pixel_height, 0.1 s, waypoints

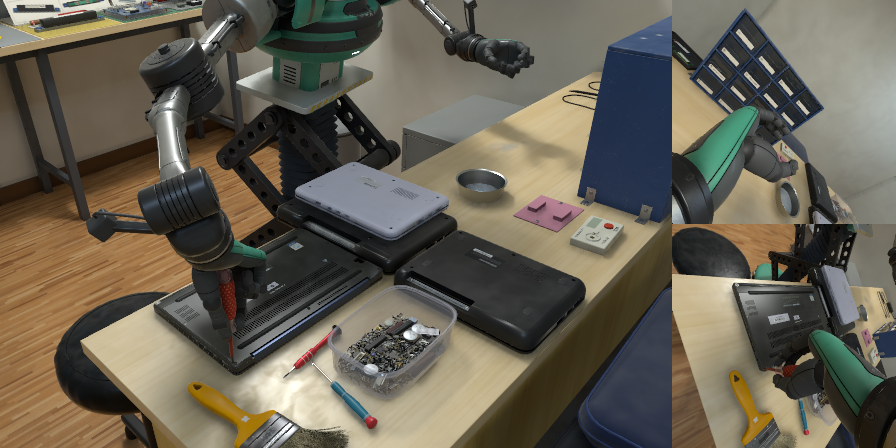R -146 497 591, 9 97 -21, 13 20 97, 10, tips 16 33 124, 24 59 125, 6 57 125, -10 44 56, -22 42 50. L 365 377 1313, -20 2 -98, -98 3 20, 42, tips 15 -18 124, 23 -75 126, 6 -75 125, -10 -40 66, -21 -39 60. Base. Camera 584, -1 51 86, 100 2 0

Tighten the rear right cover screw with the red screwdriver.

R228320092500500500491t501519493i498490497m500493497r500500500l500500500 L506059206500500500501t500500500i500500500m500500500r500500499l500500500 B500501500
